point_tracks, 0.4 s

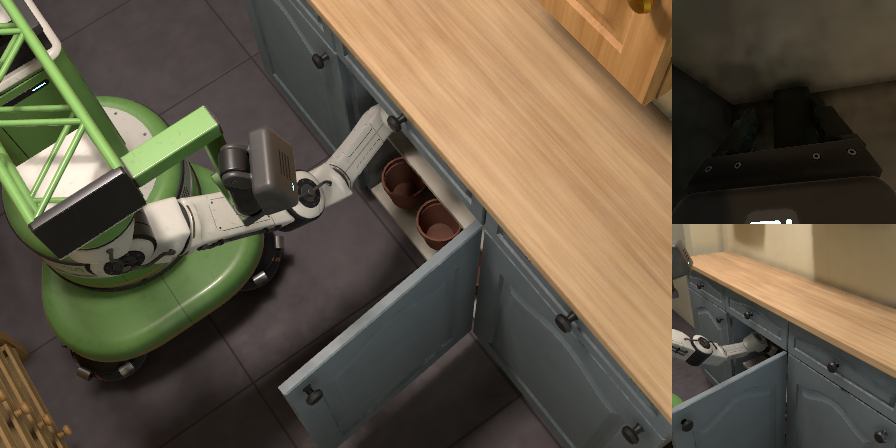R 291 -272 2024, 69 -18 71, 58 72 -38, 77. Camera 1793, -10 -40 -91
0: (434.9, 103.2, 1.939)
1: (454.3, 83.5, 2.042)
2: (482.7, 113.2, 2.005)

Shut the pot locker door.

0: (431.8, 103.3, 1.900)
1: (449.4, 80.7, 2.007)
2: (483.2, 116.3, 1.963)
